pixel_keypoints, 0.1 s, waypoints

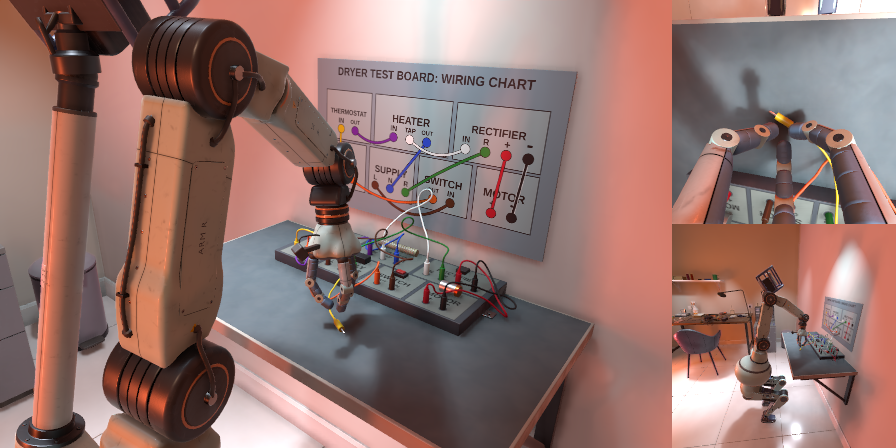R 3 143 889, 6 98 19, -36 -15 92, 14, tips 0 -16 145, 13 7 145, -12 7 145. Base. Camera 505, 1 -93 -36

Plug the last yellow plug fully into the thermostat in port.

R498537507504634514499629500t500507497i493496497m506496497 B500500500
